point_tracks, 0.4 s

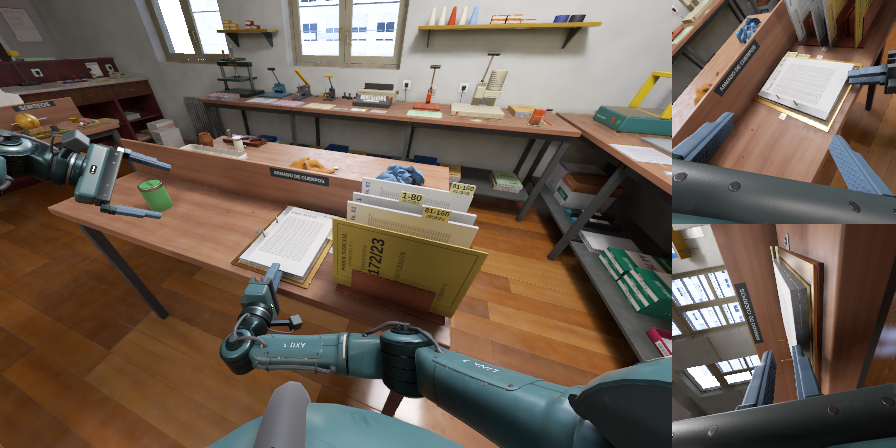R -157 125 605, 10 -55 83, 4 84 55, 20. L -402 -77 524, 69 19 70, 5 95 -31, 110. Base. Head -10 38. Camera 506, 0 -79 -62
0: (258.3, 309.7, 0.505)
1: (273.9, 264.8, 0.594)
2: (276.7, 275.9, 0.616)
10: (81.8, 171.1, 0.440)
11: (153.3, 216.0, 0.504)
12: (163.6, 164.3, 0.544)
base: (0.000, 0.000, 0.000)
head: (-0.172, 0.665)

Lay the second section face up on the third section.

0: (253.9, 293.7, 0.478)
1: (267.7, 246.6, 0.561)
2: (274.8, 259.8, 0.587)
10: (81.8, 171.0, 0.440)
11: (153.3, 215.9, 0.504)
12: (163.6, 164.2, 0.544)
